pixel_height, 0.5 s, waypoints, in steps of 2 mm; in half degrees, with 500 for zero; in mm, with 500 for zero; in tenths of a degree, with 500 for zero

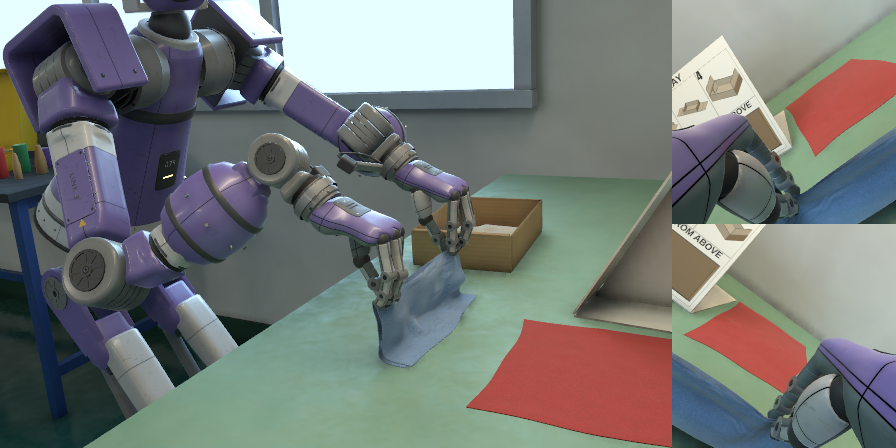R 41 339 880, 17 98 -11, 84 -20 -50, 0, tips 14 39 124, 22 50 125, 2 48 125, -13 47 122. L 147 339 1057, 17 98 -11, -84 20 50, 0, tips 15 -38 125, 22 -50 126, 4 -49 125, -13 -47 122. Base. Camera 1228, -2 27 96, 100 8 0

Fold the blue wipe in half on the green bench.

R365310430493500487500t505536482i496478489m503490495r500501500 L428261430492500487500t505464482i496522489m501509495r500500500 B500500500
